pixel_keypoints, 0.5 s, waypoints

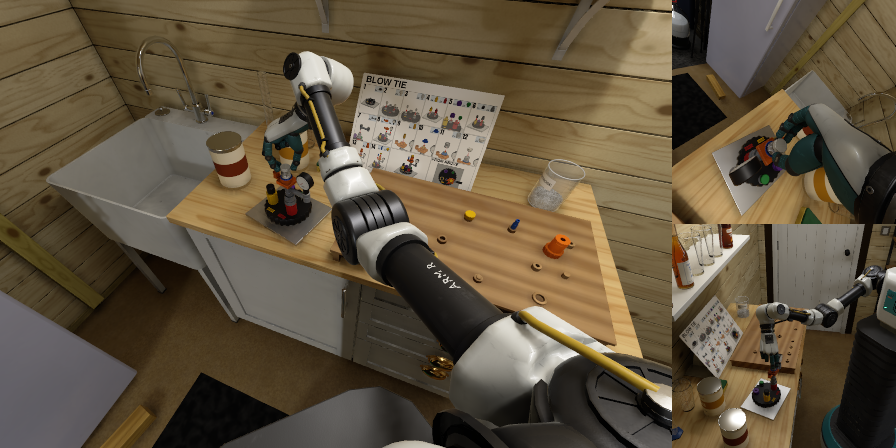R -121 -141 712, -3 66 75, -100 -6 2, 22, tips 15 29 125, 24 65 125, 6 66 126, -10 43 56, -22 42 51. Base. Head -21 48. Camera 1548, 0 -67 -75

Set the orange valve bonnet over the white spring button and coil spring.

R441318457461394462433391463t501489500i500511500m500510500r500497509l501497508 B500500500
